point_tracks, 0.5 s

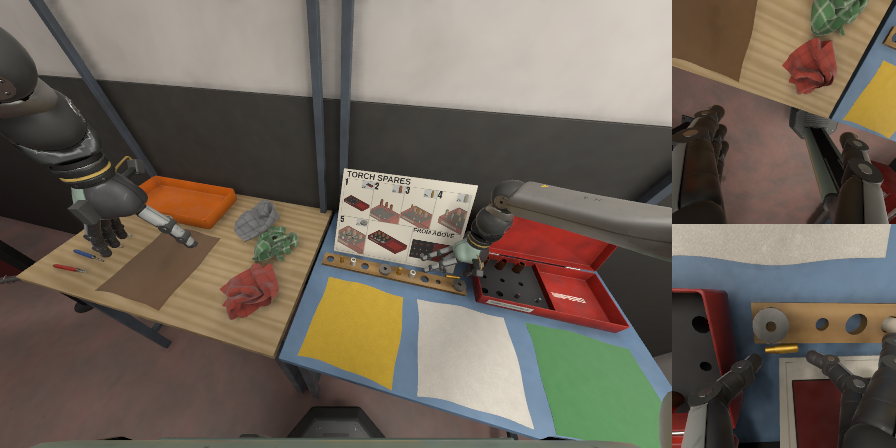R 391 154 734, -4 70 71, -99 -14 9, 50, tips 0 -35 145, 23 102 129, 0 33 147, -23 103 129. L -364 34 438, -1 70 71, 100 0 1, 126, tips 0 76 145, 23 -74 147, 0 -74 147, -23 -74 147. Base. Head 0 45. Camera 669, 0 -70 -71
0: (471.7, 247.2, 0.649)
1: (465.6, 271.9, 0.731)
2: (443.4, 268.4, 0.737)
3: (0.000, -0.035, 0.145)
4: (0.023, 0.102, 0.129)
5: (0.000, 0.033, 0.147)
6: (-0.023, 0.103, 0.129)
10: (104.8, 190.9, 0.353)
11: (186.7, 240.3, 0.439)
12: (111.5, 240.3, 0.438)
13: (0.000, 0.076, 0.145)
14: (0.023, -0.074, 0.147)
15: (0.000, -0.074, 0.147)
16: (-0.023, -0.074, 0.147)
base: (0.000, 0.000, 0.000)
head: (0.000, 0.785)

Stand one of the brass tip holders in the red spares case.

0: (471.1, 248.2, 0.652)
1: (465.0, 272.7, 0.734)
2: (442.9, 269.2, 0.740)
3: (0.000, -0.034, 0.145)
4: (0.023, 0.103, 0.129)
10: (104.7, 190.9, 0.353)
11: (186.7, 240.3, 0.439)
12: (111.4, 240.4, 0.437)
